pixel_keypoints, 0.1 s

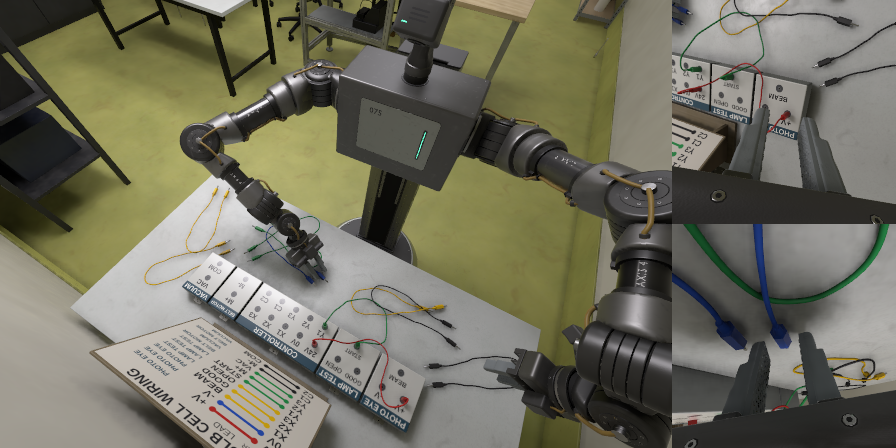R -55 158 987, 46 78 41, 68 -61 41, 26. L 306 279 565, -32 25 91, 74 66 7, 26. Base. Camera 946, 3 -53 -84

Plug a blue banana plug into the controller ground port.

R465532506479580506488566506 L723741500 B500500500
